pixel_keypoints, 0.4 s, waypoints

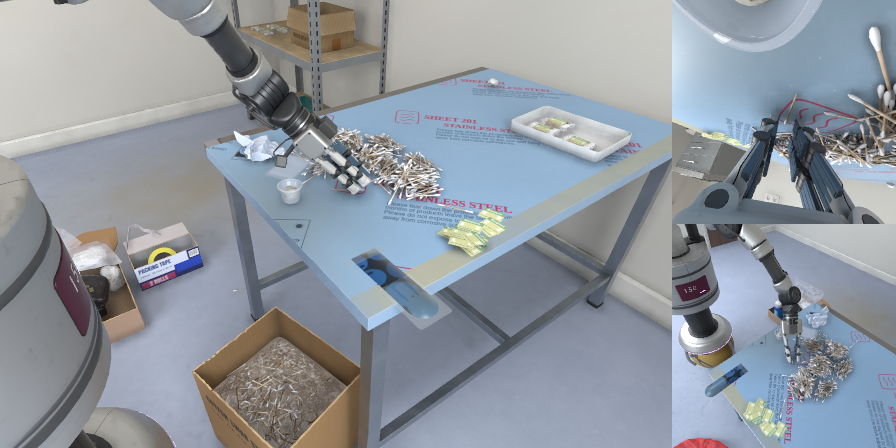R 43 -99 921, 69 59 41, 4 -60 80, 22. Camera 1157, -2 -80 -60

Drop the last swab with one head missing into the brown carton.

R479374501519438501519423501
